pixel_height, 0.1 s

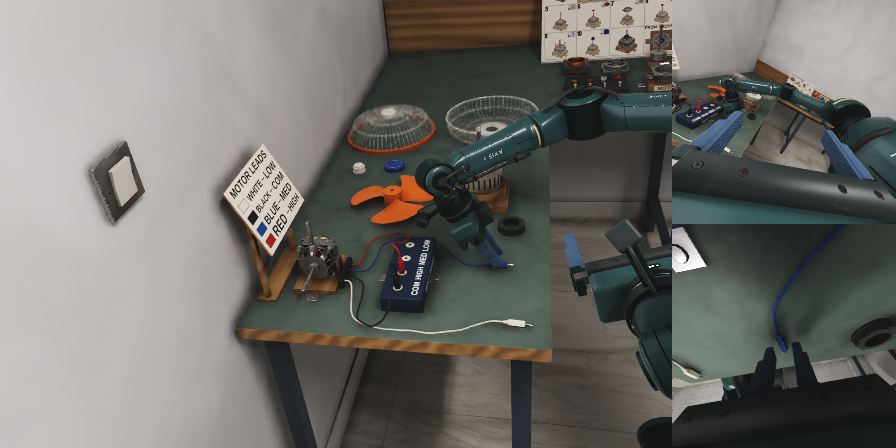R 195 753 996, 49 86 -10, 21 0 98, 24. L 262 434 585, 15 8 98, 96 -23 -13, 110. Base. Camera 781, -9 53 84, 99 16 0

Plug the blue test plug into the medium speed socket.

R495259017500500500495 B500500500
